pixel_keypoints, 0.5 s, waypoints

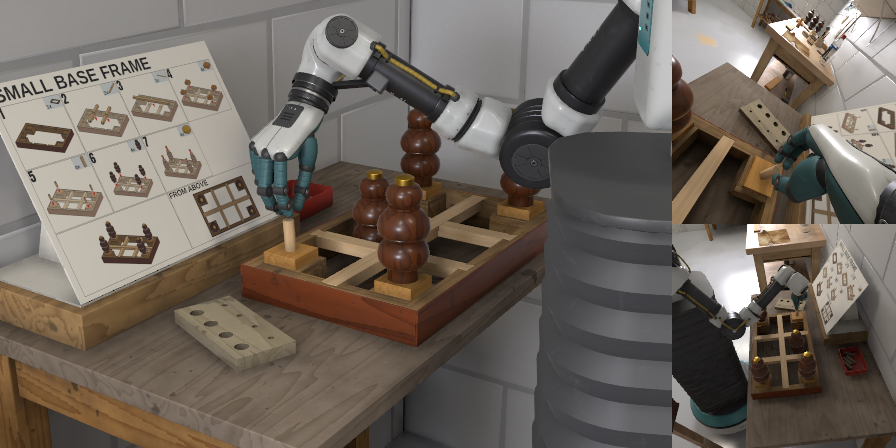R -63 -27 1358, 0 94 34, -65 26 -72, 12, tips 15 33 124, 24 61 125, 6 60 125, -10 40 66, -21 39 60. Base. Camera 566, -1 -94 -34

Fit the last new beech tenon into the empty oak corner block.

R452346500459469496449475502t500508500i500491500m500491500r500500500l500500500 B500500500
